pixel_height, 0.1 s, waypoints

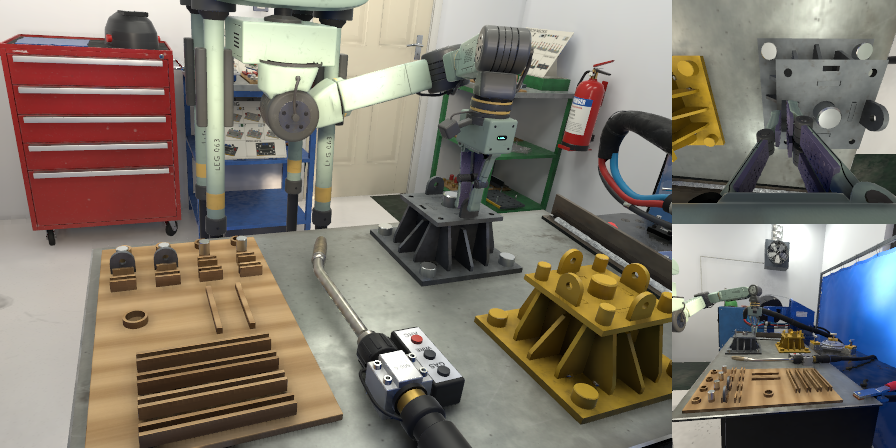R 257 293 805, 0 100 1, -35 -1 94, 5. Base. Camera 432, 3 40 91, 100 -8 0

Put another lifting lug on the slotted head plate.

R471201136499500501495 B499500500
